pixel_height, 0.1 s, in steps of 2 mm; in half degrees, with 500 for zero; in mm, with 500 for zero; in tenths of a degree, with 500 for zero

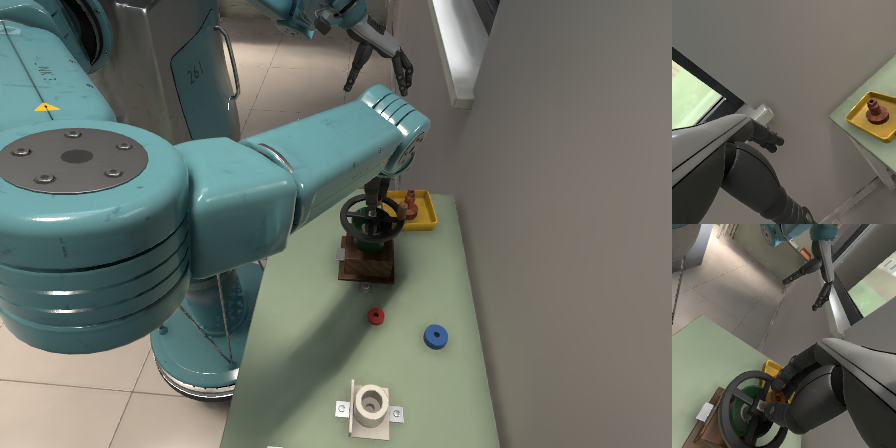R 71 419 439, 0 100 0, 29 0 96, 13, tips 16 33 124, 24 62 125, 6 61 125. L 92 402 750, 0 100 0, -100 0 7, 96, tips 15 12 123, 21 -106 124, 4 -106 125. Base. Camera 1387, 2 74 67, 100 -2 0

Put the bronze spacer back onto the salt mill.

R374198482500500500487t502513496i499492497m500495497 L375087492
